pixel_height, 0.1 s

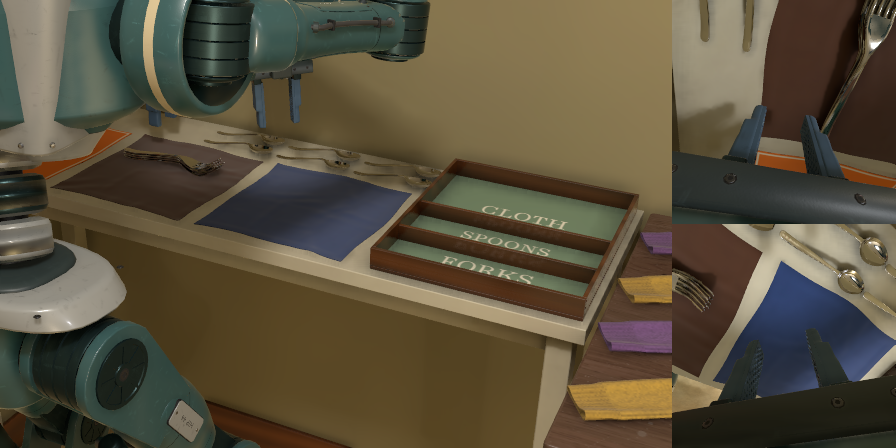R -87 603 1517, 4 100 -2, 95 -4 32, 45. L -295 657 1657, 0 100 0, -44 0 -90, 37. Base. Camera 719, 0 46 89, 100 -1 0

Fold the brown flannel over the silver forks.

R266117106501483501497 L162115058500500500500
